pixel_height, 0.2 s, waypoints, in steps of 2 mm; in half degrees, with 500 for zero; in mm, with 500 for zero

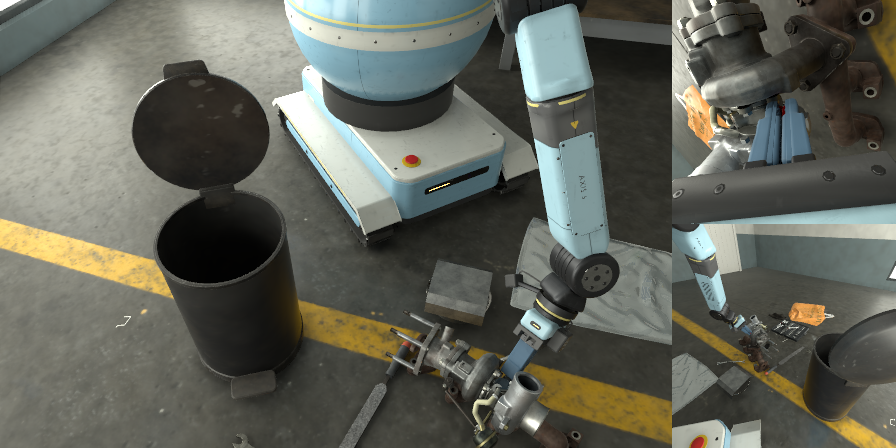R 274 853 457, -45 81 -38, 61 59 53, 6. Camera 1038, -4 72 70, 100 5 0

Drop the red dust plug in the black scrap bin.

R511368092500500500504
